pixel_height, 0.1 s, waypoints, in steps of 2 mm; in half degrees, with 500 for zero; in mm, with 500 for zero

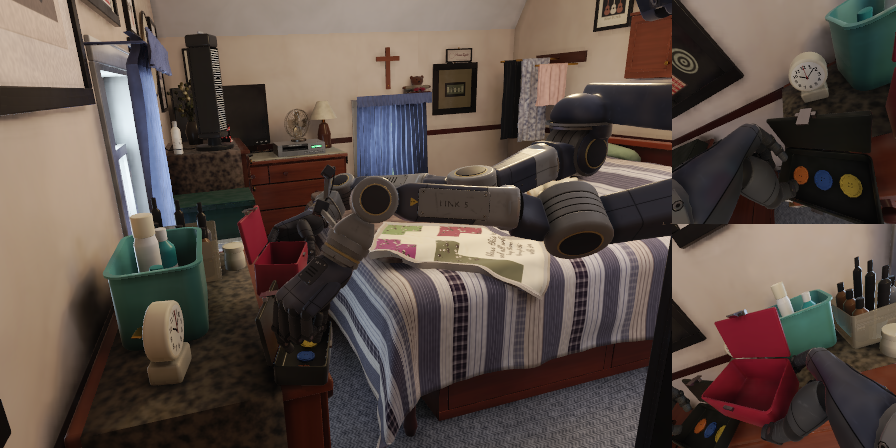R -117 338 853, -6 53 -84, -100 0 7, 80, tips 16 -1 124, 23 99 126, 6 89 126, -10 43 56, -22 42 51. L -70 367 603, -6 99 9, 84 0 54, 17, tips 15 -24 125, 15 -69 125, 6 -44 74, -10 -40 66, -21 -39 60. Camera 1365, -2 29 96, 100 5 0

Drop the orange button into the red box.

R286261514499501500484t503537498i499489502m500481497r500500500l501499500 L301339499500500500499t500500500i500500500m500500499r500500500l500500500
